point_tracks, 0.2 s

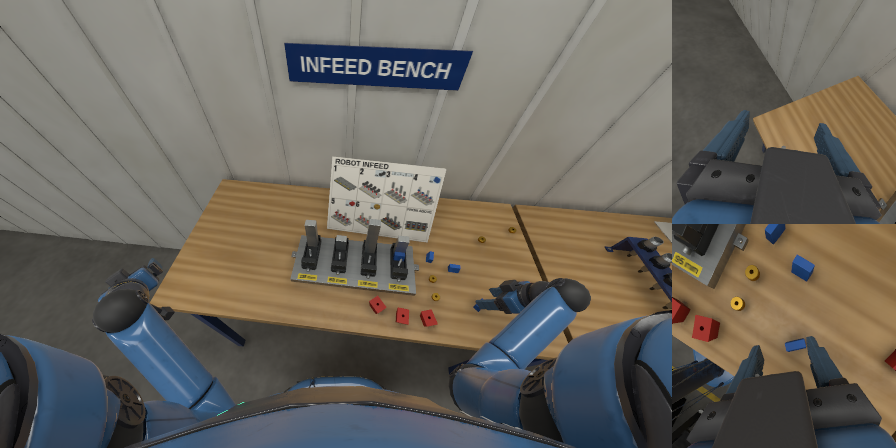R 482 235 777, -26 31 91, 83 -41 38, 63. L -517 137 632, -56 -9 82, 68 -61 40, 94. Base. Camera 851, 0 -61 -79
0: (524.1, 295.8, 0.667)
1: (479.5, 304.3, 0.761)
2: (494.9, 290.6, 0.792)
10: (128.3, 291.2, 0.534)
11: (155.9, 261.4, 0.655)
12: (111.1, 292.3, 0.609)
base: (0.000, 0.000, 0.000)

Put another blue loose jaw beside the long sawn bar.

0: (535.9, 304.3, 0.663)
1: (489.6, 311.4, 0.758)
2: (503.9, 295.7, 0.789)
10: (128.4, 291.1, 0.534)
11: (156.0, 261.4, 0.655)
12: (111.2, 292.3, 0.610)
